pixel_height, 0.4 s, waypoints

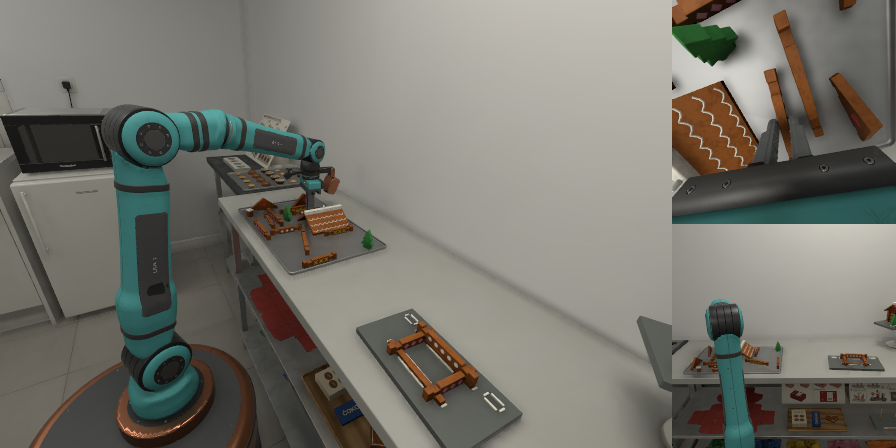R -80 447 1096, 0 100 0, -40 0 92, 16. Camera 473, 2 42 91, 100 -5 0

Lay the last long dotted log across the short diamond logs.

R309207026500500500484
